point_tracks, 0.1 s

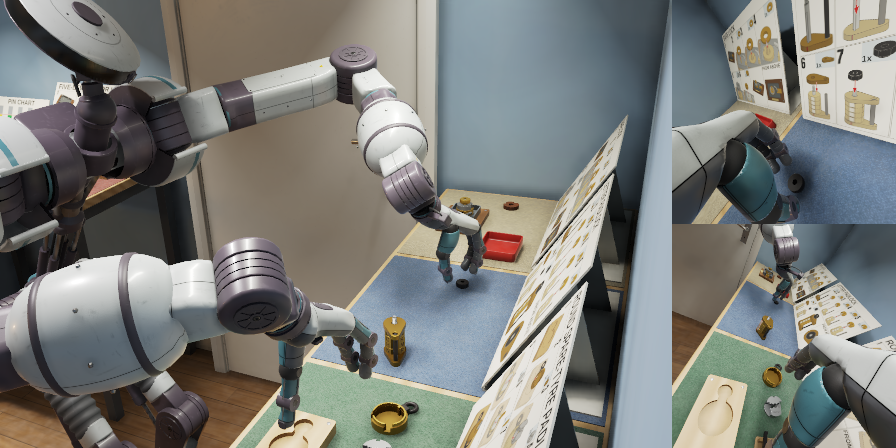R -17 226 913, 7 91 41, 67 -34 66, 119, tips 21 -13 152, 30 129 153, 6 130 155. L 268 98 1444, 8 90 43, -80 31 -50, 43, tips 21 -26 153, 34 -89 155, 9 -89 155. Camera 726, -5 -91 -40
0: (316.1, 312.4, 0.864)
1: (286.7, 413.8, 0.867)
2: (355.9, 362.8, 0.958)
3: (0.021, -0.013, 0.152)
4: (0.030, 0.129, 0.153)
5: (0.006, 0.130, 0.155)
10: (457.8, 218.3, 1.392)
11: (447.7, 273.1, 1.428)
12: (468.2, 263.1, 1.459)
13: (0.021, -0.026, 0.153)
14: (0.034, -0.089, 0.155)
15: (0.009, -0.089, 0.155)

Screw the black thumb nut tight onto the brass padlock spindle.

0: (316.1, 312.4, 0.864)
1: (286.7, 413.8, 0.867)
2: (355.8, 362.8, 0.958)
3: (0.022, -0.014, 0.152)
4: (0.029, 0.130, 0.153)
5: (0.006, 0.129, 0.154)
10: (458.8, 219.3, 1.393)
11: (448.7, 274.0, 1.428)
12: (469.0, 264.1, 1.459)
14: (0.034, -0.090, 0.155)
15: (0.009, -0.089, 0.154)
